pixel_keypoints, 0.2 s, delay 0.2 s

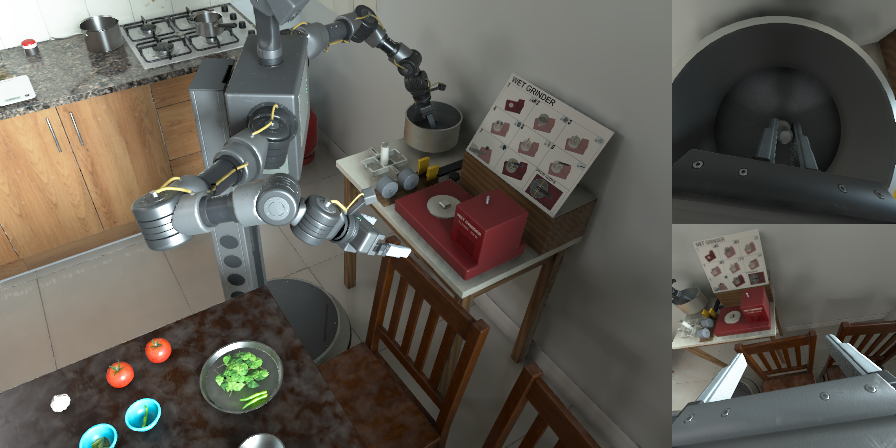R 107 26 1176, 70 16 70, 54 52 -66, 110. L 391 -404 2243, 41 67 62, 2 67 -74, 18. Base. Camera 1314, -1 -74 -67

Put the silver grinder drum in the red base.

R509507498530495499567544498 L587290468597328472596325466 B500500500
